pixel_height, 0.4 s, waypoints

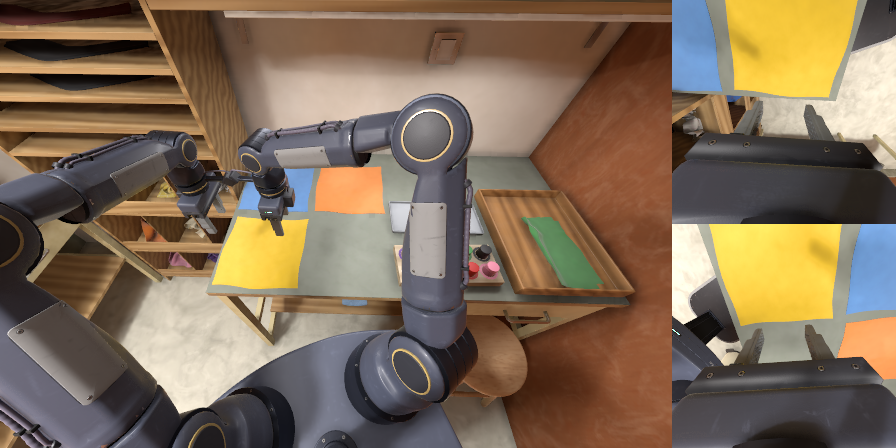R -144 521 402, 0 100 1, 5 -1 100, 59. L -321 521 410, 0 100 1, -6 1 -100, 59. Base. Camera 674, 0 80 60, 100 0 0

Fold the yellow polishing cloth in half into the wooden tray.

R283227121500500500500 L219225121500500500500 B500500500
